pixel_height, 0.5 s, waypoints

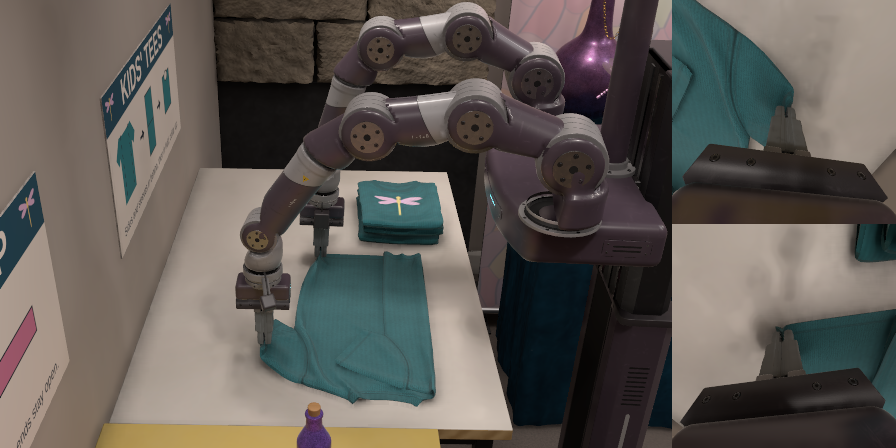R -19 940 1561, -3 100 0, 100 3 -1, 4. L -117 920 1220, 0 100 0, -100 0 1, 2. Base. Camera 967, 1 49 87, 100 -2 0

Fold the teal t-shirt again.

R323243040501500508499 L276316087500500500501 B500500500
